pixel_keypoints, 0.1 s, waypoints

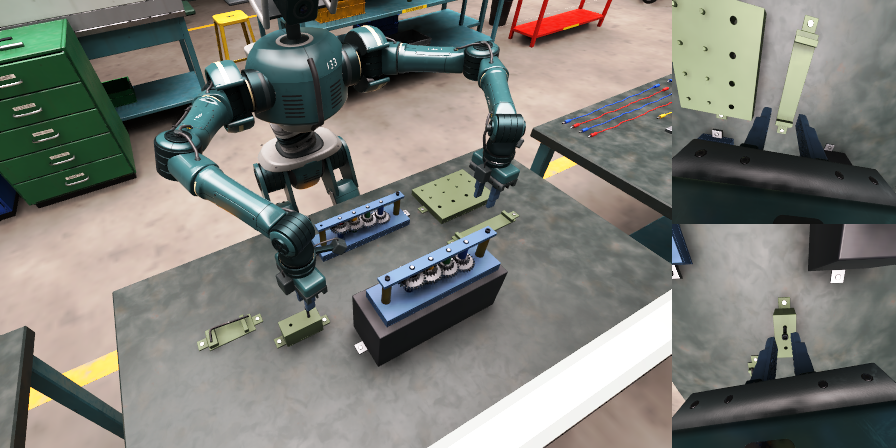R -64 161 773, 5 69 72, 61 55 -57, 20. L 389 -69 955, 6 68 73, 45 63 -63, 36. Base. Camera 779, -6 -69 -72

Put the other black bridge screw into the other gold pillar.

R462563505464605504475624504 L657404501654469500639451500 B500500500
